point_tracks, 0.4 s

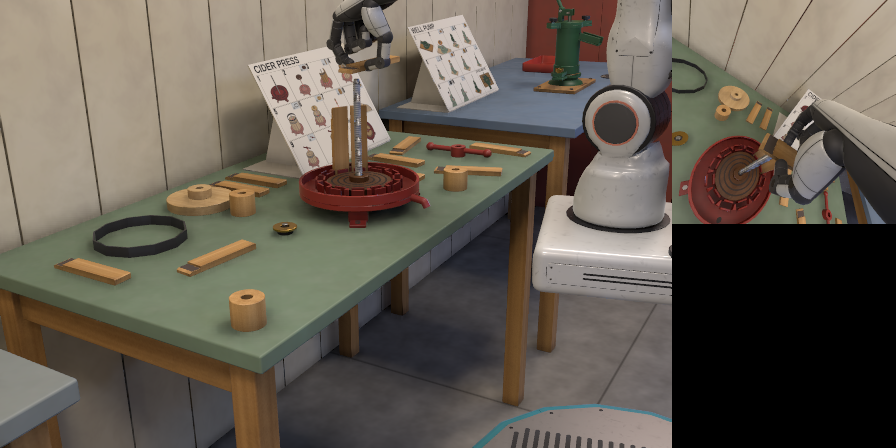R 50 -312 1598, 4 92 39, -76 -23 61, 16, tips 24 40 154, 24 92 156, 9 64 89, -14 60 79, -31 60 72. Base. Camera 1302, -3 -94 -34
0: (357.9, 9.3, 1.552)
1: (366.5, 70.7, 1.587)
2: (352.6, 68.8, 1.609)
3: (0.024, 0.040, 0.154)
4: (0.024, 0.092, 0.156)
5: (0.009, 0.064, 0.089)
6: (-0.014, 0.060, 0.079)
7: (-0.031, 0.060, 0.072)
base: (0.000, 0.000, 0.000)

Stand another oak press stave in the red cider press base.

0: (359.1, 13.2, 1.556)
1: (364.9, 73.7, 1.598)
2: (356.9, 72.5, 1.611)
3: (0.026, 0.055, 0.149)
4: (0.027, 0.077, 0.150)
6: (-0.014, 0.061, 0.079)
